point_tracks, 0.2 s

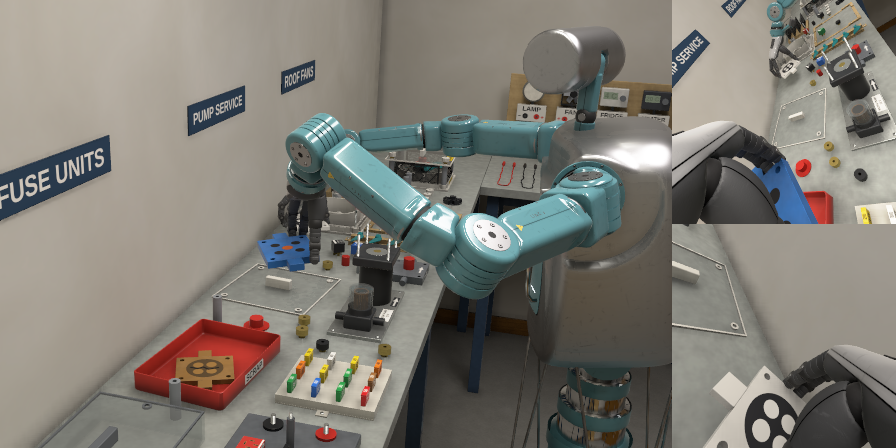R -77 -8 1984, -7 95 31, -95 4 -32, 95, tips 15 -9 124, 21 101 126, 4 101 125. L -49 34 1294, -4 95 32, 27 31 -91, 96, tips 15 9 124, 21 -101 125, 4 -101 126. Base. Camera 699, 4 -95 -32
0: (307.3, 173.8, 1.947)
1: (326.3, 218.9, 2.003)
2: (282.7, 220.7, 1.966)
3: (0.015, -0.009, 0.124)
4: (0.021, 0.101, 0.126)
5: (0.004, 0.101, 0.125)
10: (307.2, 173.2, 1.256)
11: (313.9, 255.9, 1.241)
12: (297.7, 232.3, 1.347)
13: (0.015, 0.009, 0.124)
14: (0.021, -0.101, 0.125)
15: (0.004, -0.101, 0.126)
base: (0.000, 0.000, 0.000)

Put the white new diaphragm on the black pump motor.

0: (307.0, 171.1, 1.945)
1: (323.3, 216.4, 1.998)
2: (285.2, 217.9, 1.965)
3: (0.016, 0.026, 0.127)
4: (0.020, 0.079, 0.129)
5: (0.004, 0.089, 0.125)
10: (307.3, 173.0, 1.256)
11: (312.8, 254.1, 1.248)
12: (298.7, 233.6, 1.340)
13: (0.016, -0.026, 0.127)
14: (0.020, -0.077, 0.128)
15: (0.004, -0.090, 0.126)
